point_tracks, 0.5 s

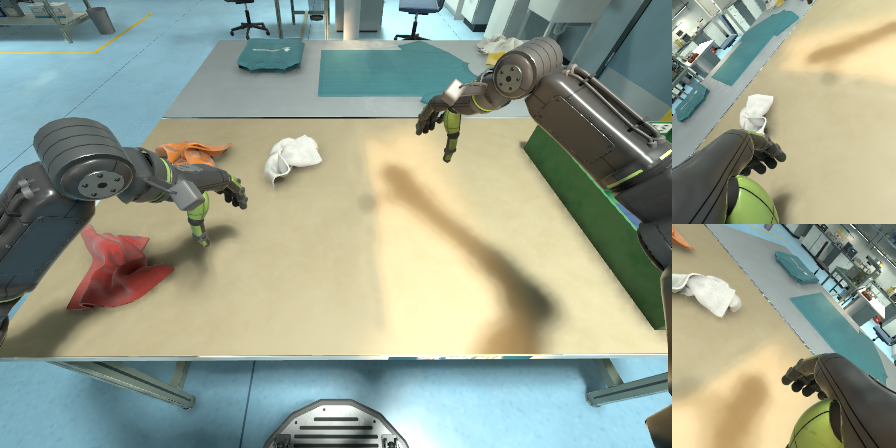R 212 -178 611, -3 60 80, -37 -75 55, 83, tips 15 -3 125, 21 96 125, 4 95 125, -12 97 121, -27 95 107. L -197 -7 494, 0 65 76, -41 69 -59, 80, tips 15 1 124, 20 -94 125, 4 -94 125, -13 -95 122, -27 -95 107. Base. Head 0 50. Camera 1333, 0 -64 -77
0: (453.1, 86.3, 0.515)
1: (447.0, 155.7, 0.582)
2: (420.3, 127.6, 0.639)
3: (0.015, -0.003, 0.125)
4: (0.021, 0.096, 0.125)
5: (0.004, 0.095, 0.125)
6: (-0.012, 0.097, 0.121)
7: (-0.027, 0.095, 0.107)
10: (197.2, 164.0, 0.402)
11: (202.8, 240.0, 0.464)
12: (239.9, 200.8, 0.523)
13: (0.015, 0.001, 0.124)
14: (0.020, -0.094, 0.125)
15: (0.004, -0.094, 0.125)
16: (-0.013, -0.095, 0.122)
17: (-0.027, -0.095, 0.107)
base: (0.000, 0.000, 0.000)
head: (0.001, 0.872)

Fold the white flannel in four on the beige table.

0: (452.9, 86.3, 0.515)
1: (446.9, 155.6, 0.583)
2: (420.2, 127.6, 0.639)
3: (0.015, -0.002, 0.125)
5: (0.004, 0.096, 0.125)
7: (-0.028, 0.097, 0.106)
10: (197.1, 164.1, 0.403)
11: (202.7, 240.0, 0.465)
12: (239.8, 200.8, 0.524)
13: (0.015, 0.000, 0.124)
17: (-0.027, -0.096, 0.107)
base: (0.004, 0.107, -0.001)
head: (0.000, 0.872)
